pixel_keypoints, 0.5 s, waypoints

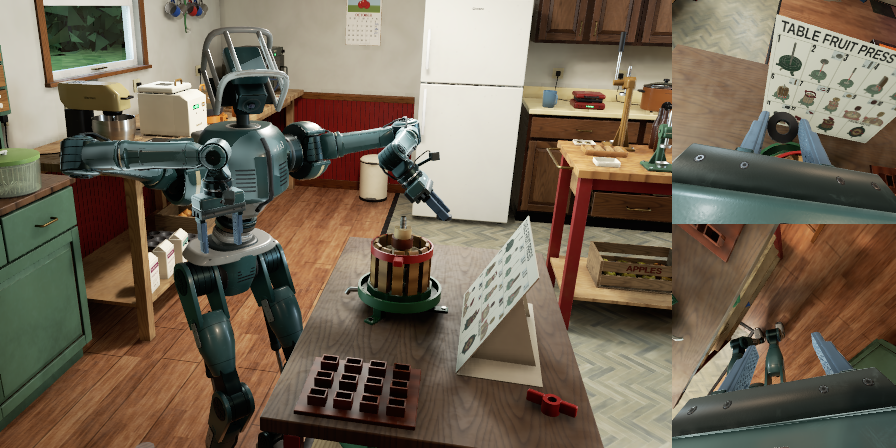R -263 44 1408, 0 94 34, -77 21 -60, 75. L 295 -31 1673, 69 72 9, -22 32 -92, 41. Base. Camera 799, 2 -94 -34

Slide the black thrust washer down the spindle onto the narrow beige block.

R382452500403520500367534500 L536418469566472473567464469 B500500500
